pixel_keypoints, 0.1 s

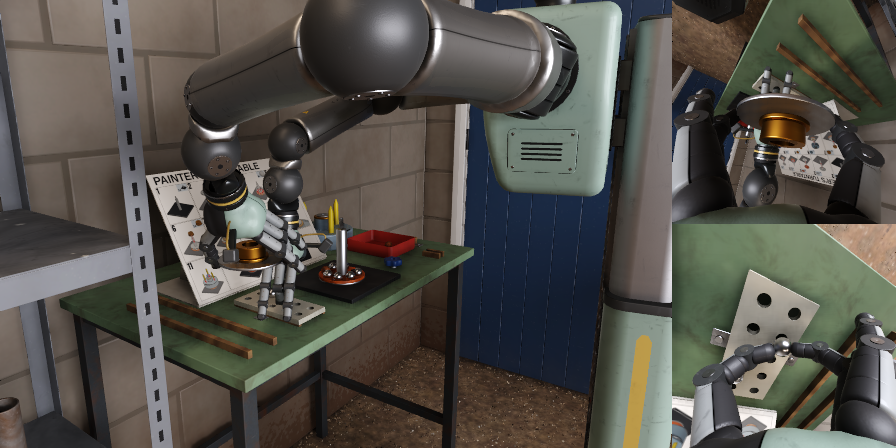R -101 154 1037, 0 99 12, -12 12 -99, 15, tips 0 -19 129, 23 84 143, 0 15 130, -23 89 140. L -139 56 862, 10 65 75, -99 7 7, 98, tips 0 59 145, 23 -82 144, 0 -57 147, -23 -82 144. Base. Camera 425, -1 -97 -24

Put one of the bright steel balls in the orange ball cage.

R447523500449611493447615507t500512494i500498501m500483490r500501500 L397474499384551499446545500t500476500i500500500m500536497r500500500 B500500500
